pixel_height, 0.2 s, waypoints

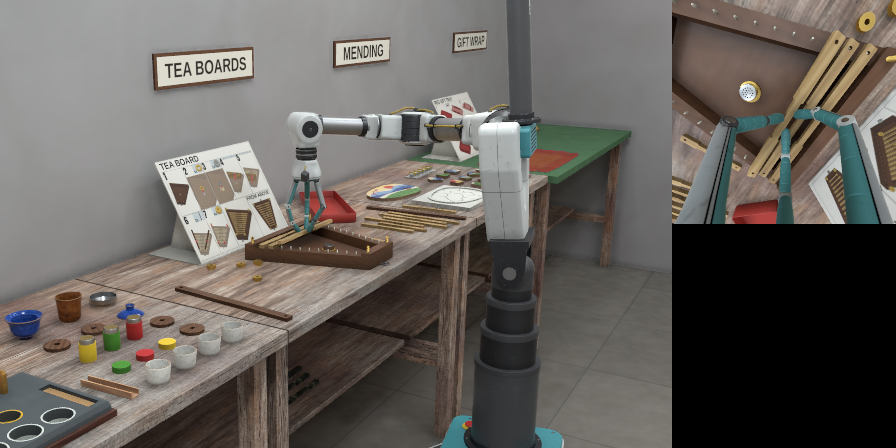R -79 623 2248, 1 100 0, -86 0 51, 21, tips 0 -6 198, 17 14 200, -18 14 200. Base. Camera 687, 0 26 97, 100 -1 0

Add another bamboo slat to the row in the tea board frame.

R306228064500500500485t500505498i500497500m499497500 B500500500
